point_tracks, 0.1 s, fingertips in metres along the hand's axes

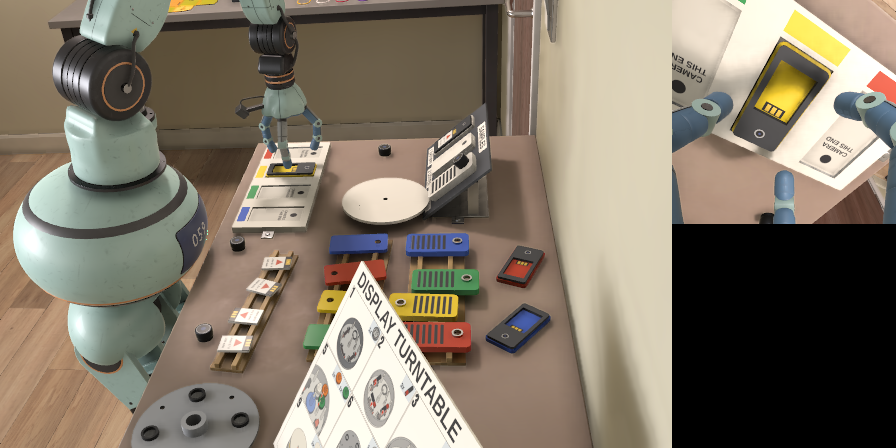R -94 -154 1679, 11 85 52, 11 -53 84, 85, tips 0 -51 147, 44 25 147, -43 25 146. Base. Camera 803, -10 -84 -53
0: (281.9, 96.8, 1.617)
1: (286.3, 161.3, 1.635)
2: (294.1, 138.7, 1.723)
3 thumb: (0.000, -0.051, 0.147)
4 index: (0.044, 0.025, 0.147)
5 middle: (-0.043, 0.025, 0.146)
base: (0.000, 0.000, 0.000)

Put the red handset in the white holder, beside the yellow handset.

0: (291.3, 93.1, 1.586)
1: (297.1, 159.1, 1.603)
2: (300.8, 135.9, 1.695)
3 thumb: (0.000, -0.052, 0.147)
4 index: (0.045, 0.026, 0.147)
5 middle: (-0.044, 0.026, 0.146)
